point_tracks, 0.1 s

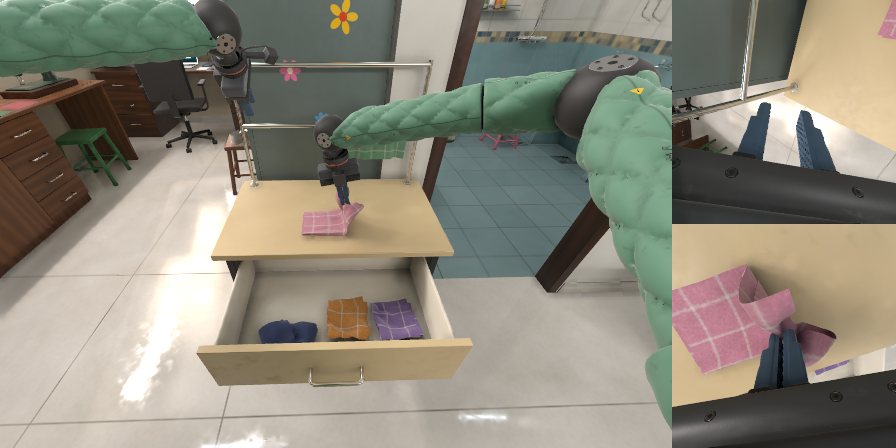R 26 -72 819, 19 75 63, 98 -16 -10, 2. L -223 -306 701, -2 25 97, 2 97 -25, 28. Base. Head 0 39. Camera 1361, 0 -77 -64
0: (336.4, 163.4, 0.744)
1: (340.1, 199.6, 0.820)
2: (347.3, 198.3, 0.818)
10: (232.3, 66.4, 0.585)
11: (247.8, 112.1, 0.695)
12: (249.0, 96.1, 0.707)
base: (0.000, 0.000, 0.000)
head: (0.002, 0.680)

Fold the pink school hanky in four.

0: (330.6, 162.0, 0.741)
1: (336.3, 198.3, 0.817)
2: (343.9, 196.7, 0.814)
10: (232.6, 66.4, 0.585)
11: (248.0, 112.1, 0.695)
12: (249.2, 96.1, 0.708)
